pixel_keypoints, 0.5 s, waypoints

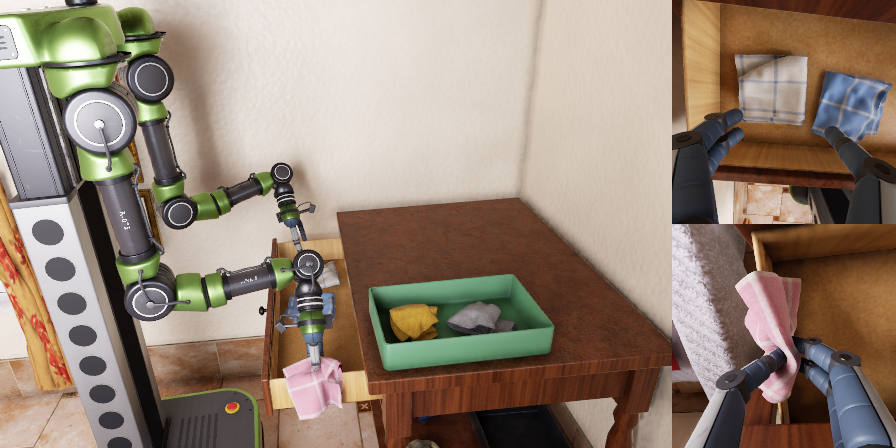R -47 333 1202, 7 91 41, -8 -41 91, 0, tips 0 -3 145, 12 11 146, -12 11 146. L -116 70 1662, 26 86 44, 8 43 -90, 90, tips 0 54 146, 12 -53 147, -12 -52 147. Base. Camera 1542, -5 -90 -43

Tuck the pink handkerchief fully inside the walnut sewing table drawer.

R475631527480699521479691521t500506497i500493498m500495498 L453483500464543497464518502t500500500i500500500m500500500
